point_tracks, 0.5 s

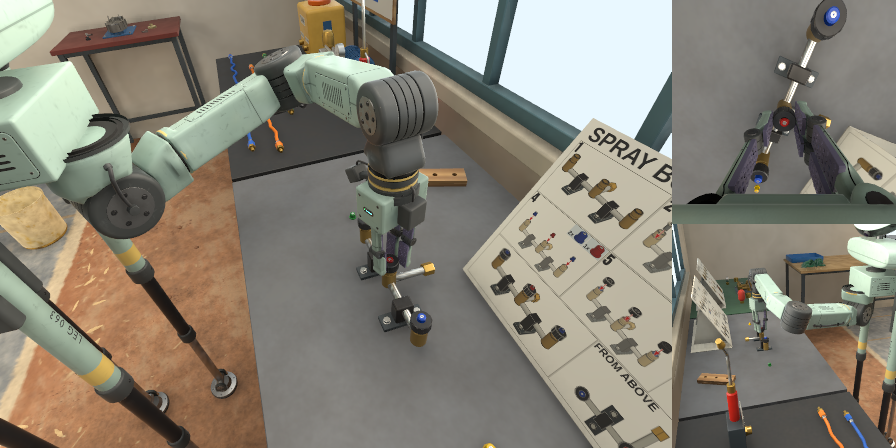R 84 53 554, 7 73 68, 78 -46 41, 27. Base. Camera 1313, -8 -73 -68
0: (390.8, 196.9, 0.473)
1: (377.2, 264.3, 0.544)
2: (398.8, 249.3, 0.564)
base: (0.000, 0.000, 0.000)

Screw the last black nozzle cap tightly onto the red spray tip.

0: (391.6, 197.2, 0.474)
1: (378.2, 267.9, 0.540)
2: (399.1, 246.2, 0.570)
